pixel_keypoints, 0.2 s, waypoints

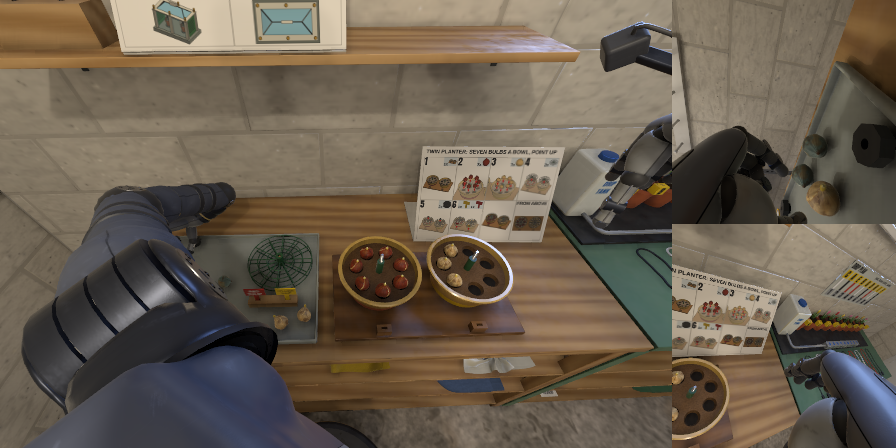R 364 -38 355, 0 68 73, 68 -54 50, 96, tips 15 -12 123, 21 106 124, 4 106 125, -13 107 122, -28 104 102. L -461 90 776, -18 98 8, 97 17 17, 24, tips 15 -20 124, 15 -74 126, 6 -44 74, -10 -41 66, -21 -39 60. Base. Head 43 47. Camera 697, 0 -68 -73

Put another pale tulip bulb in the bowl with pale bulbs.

R859319501 L348490512352552513333548511t500504500i500496500m500500500r500500500l500500500 B500500500 E499500
